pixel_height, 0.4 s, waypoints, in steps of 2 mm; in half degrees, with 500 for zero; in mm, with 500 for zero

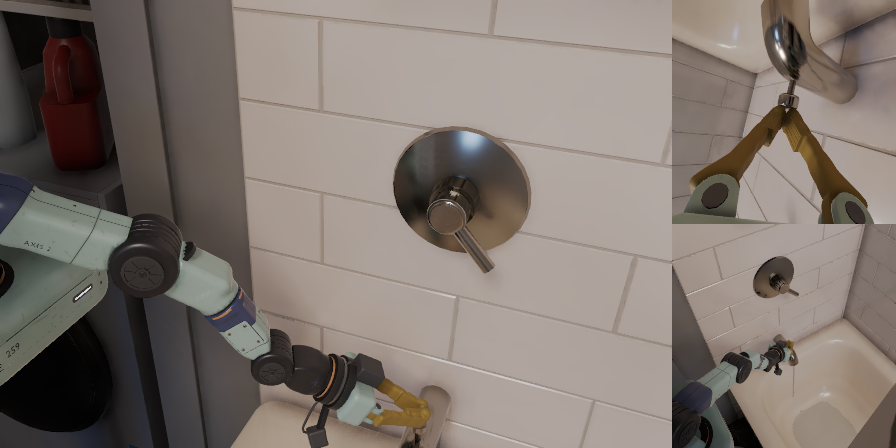R 114 679 638, 85 52 9, -11 0 99, 0. Camera 1366, 0 51 86, 100 -1 0

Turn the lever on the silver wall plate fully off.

R423378375492496490531
